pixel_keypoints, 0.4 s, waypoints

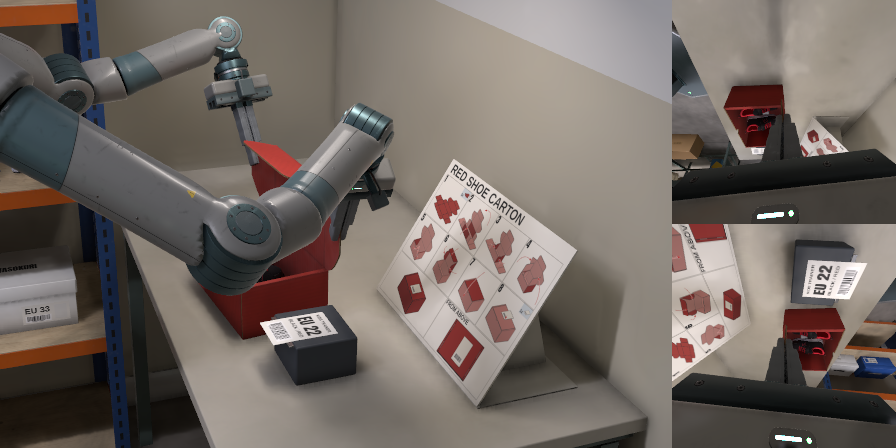R 3 13 1613, -16 58 80, -96 9 -25, 2. L -163 -134 1918, 26 96 -1, 82 -22 52, 2. Base. Camera 898, 3 -91 -42

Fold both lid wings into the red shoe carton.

R469449496482512495472510500 L379330475407408486403412485 B500500500
